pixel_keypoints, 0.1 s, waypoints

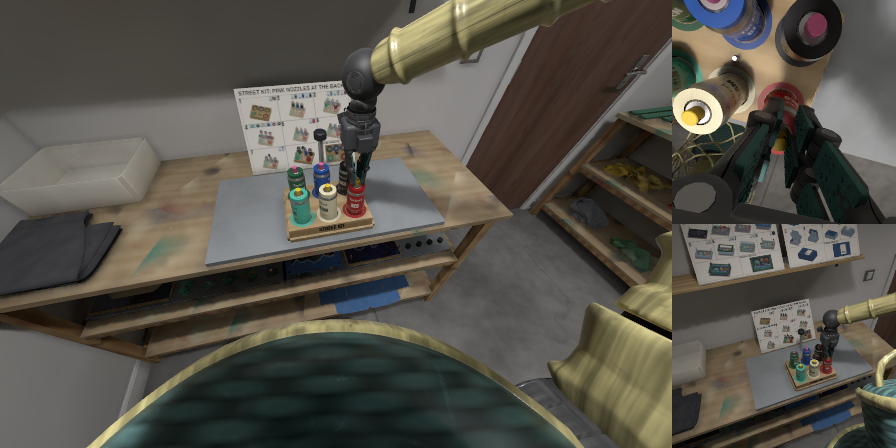R 54 -135 609, 0 64 77, 98 -17 14, 13. Camera 1379, 0 -65 -76

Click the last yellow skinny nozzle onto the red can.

R522368516515429515522428512
